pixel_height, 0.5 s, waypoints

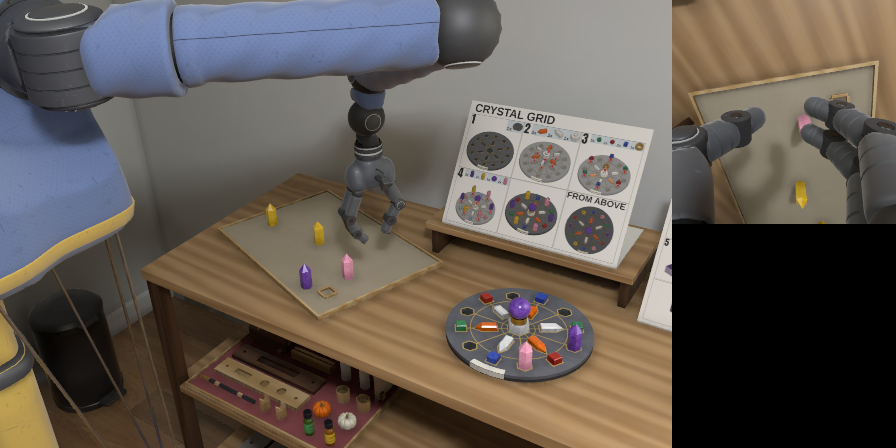R 26 816 1439, 1 100 -1, -94 1 -34, 37, tips 0 -30 176, 15 29 178, -15 29 178. Base. Camera 981, -3 48 87, 100 7 0

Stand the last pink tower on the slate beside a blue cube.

R346239113501487501499t500500500i500500499m500500500
